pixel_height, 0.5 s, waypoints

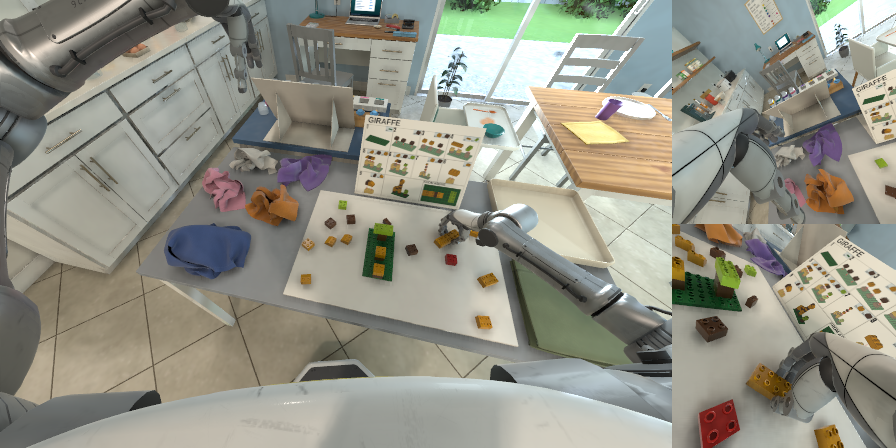R 396 692 455, 0 100 0, -48 0 88, 26, tips 15 30 134, 26 72 135, 7 72 135, -11 43 68. L -180 209 549, 0 100 0, 6 0 -100, 104, tips 9 10 133, 25 -112 135, 6 -113 135, -11 -113 131. Base. Camera 724, 0 80 59, 100 0 0

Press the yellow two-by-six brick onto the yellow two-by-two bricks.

R442233074500483500485t503532488i498485495m499484493r500501494 L249071515500500500500 B500500500
